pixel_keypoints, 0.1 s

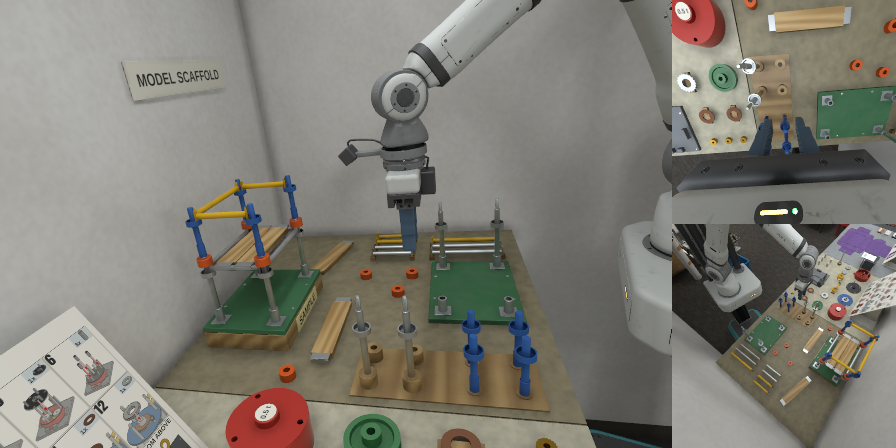R 121 23 655, 14 92 36, 23 -38 89, 32. Base. Camera 1317, -14 -93 -35

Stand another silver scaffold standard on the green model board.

R561444448567565448569543452 B500500500
